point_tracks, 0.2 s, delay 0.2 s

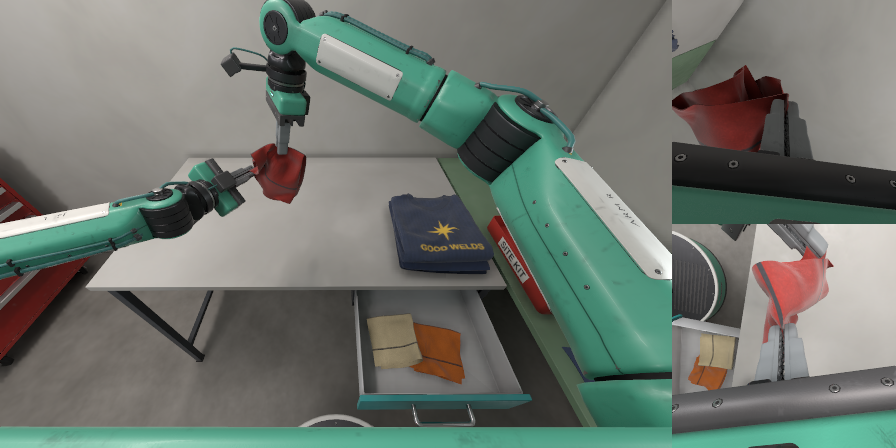R -117 -167 533, -21 69 69, -39 -71 58, 3. L -211 -126 599, 46 -51 72, -56 -80 -22, 2. Base. Head 0 45. Camera 1469, 0 -70 -71
0: (284.7, 86.3, 0.449)
1: (282.2, 148.7, 0.526)
2: (279.4, 143.1, 0.539)
10: (207.1, 192.2, 0.512)
11: (245.5, 167.5, 0.597)
12: (251.1, 175.1, 0.602)
base: (0.000, 0.000, 0.000)
head: (0.001, 0.785)

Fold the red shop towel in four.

0: (291.8, 86.5, 0.456)
1: (284.3, 146.7, 0.533)
2: (280.4, 141.6, 0.543)
10: (202.1, 175.0, 0.491)
11: (242.4, 159.8, 0.588)
12: (246.5, 167.6, 0.593)
head: (0.001, 0.786)
